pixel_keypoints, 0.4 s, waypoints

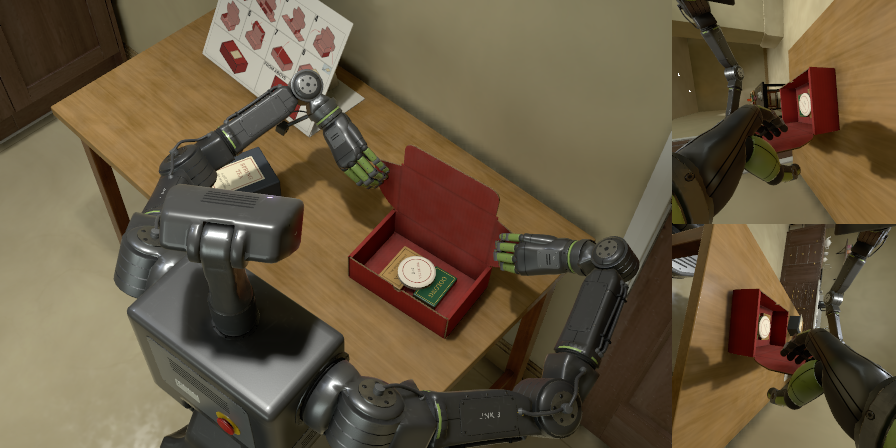R 359 61 1613, -8 -14 99, -99 10 -7, 56, tips 15 11 124, 21 82 125, 4 82 125, -12 83 122, -27 85 109. L 76 -114 1747, 71 37 60, -11 -79 61, 56, tips 15 -11 124, 21 -82 125, 4 -82 125, -12 -83 122, -28 -85 109. Base. Camera 1497, -1 -60 -80

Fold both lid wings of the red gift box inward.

R703563499702542499664548499t500500500i500500500m500500500r500500500 L495382499533396500537440499t500500500i500500500m500500500r500500500l500500500 B500500500
